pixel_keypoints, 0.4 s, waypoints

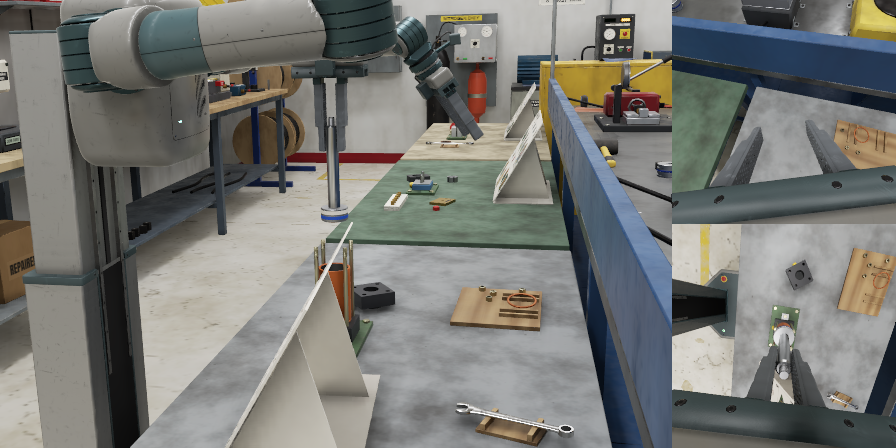R -7 -143 1447, 3 97 23, 97 2 -22, 21. L 307 -210 1835, 58 77 27, 16 22 -96, 68. Base. Camera 561, -3 -97 -23

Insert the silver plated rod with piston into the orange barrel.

R492300489488401488500402491 L604297501 B500500500
